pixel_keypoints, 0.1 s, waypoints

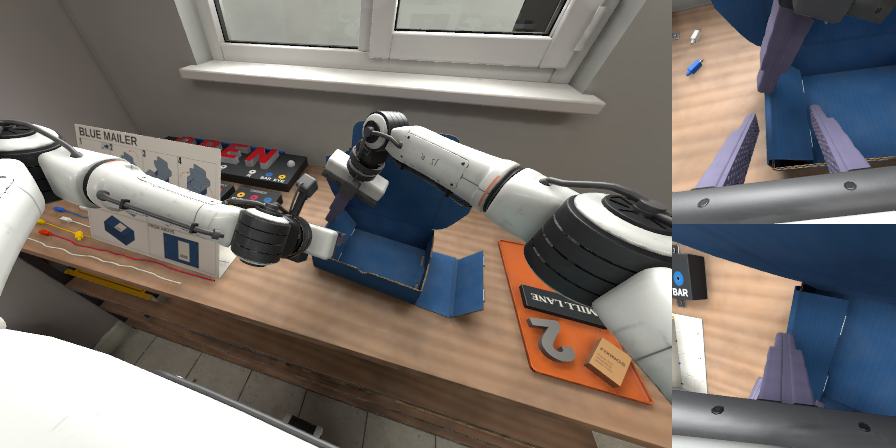R -12 -20 592, -37 53 76, 85 53 4, 0. L -21 24 543, 29 3 96, 92 27 -28, 62. Base. Camera 1275, 0 -70 -71

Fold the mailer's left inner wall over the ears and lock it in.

R514446516492488514499494513 L470517516506522514476508512 B500500500
